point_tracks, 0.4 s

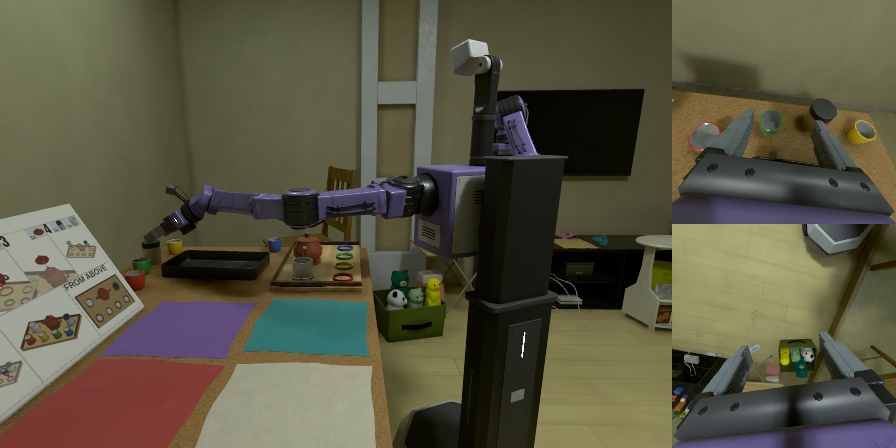R 731 -232 1668, 1 97 23, -94 9 -34, 94. L -550 31 1166, -84 49 22, 12 -23 97, 80. Base. Camera 410, -1 -98 -22
0: (502.8, 142.9, 1.641)
1: (510.2, 170.1, 1.688)
2: (490.0, 171.1, 1.649)
10: (186.6, 213.9, 1.139)
11: (166.2, 229.2, 1.214)
12: (147.5, 237.4, 1.117)
base: (0.000, 0.000, 0.000)

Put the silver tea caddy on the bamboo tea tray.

0: (501.5, 143.6, 1.648)
1: (509.1, 170.8, 1.694)
2: (488.9, 171.7, 1.655)
10: (186.7, 214.2, 1.146)
11: (166.4, 229.7, 1.220)
12: (147.8, 237.7, 1.123)
base: (0.087, 0.000, 0.000)
